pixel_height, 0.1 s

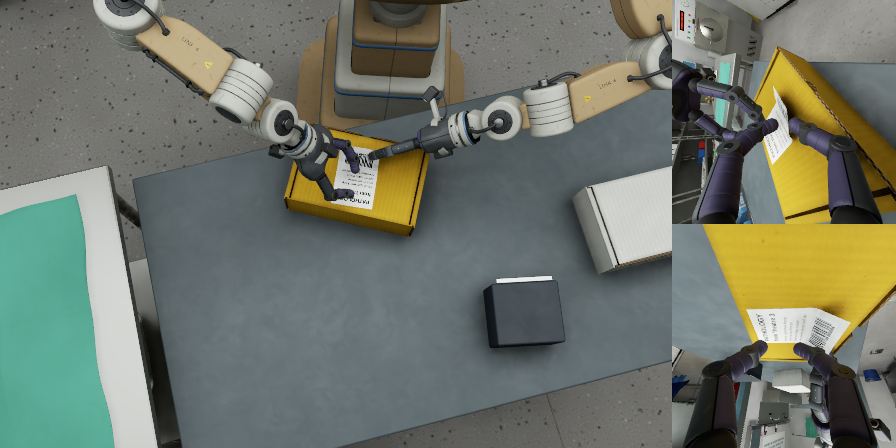R 26 1163 372, 54 83 -13, 23 1 97, 30, tips 0 -28 148, 0 19 147. L 78 1172 420, -85 53 -8, 45 79 41, 10, tips 0 13 145, 0 -14 147. Base. Camera 1280, 0 97 24, 100 0 0

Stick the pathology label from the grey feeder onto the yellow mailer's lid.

R346155128500500500492t500507498i500500500 L378153108500500500501t500501501i500500500 B500500500
